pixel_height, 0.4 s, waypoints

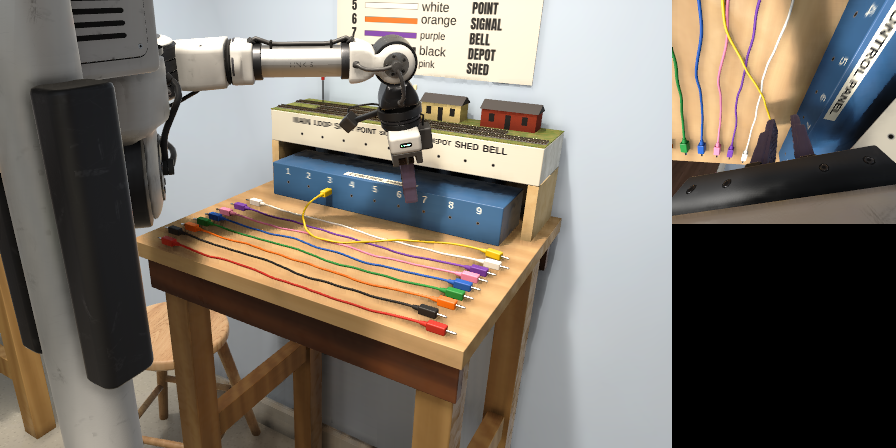R 128 322 922, 18 98 11, 0 -11 99, 20. Base. Camera 407, 0 38 92, 100 -1 0

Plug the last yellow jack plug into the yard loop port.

R460203080498550515500
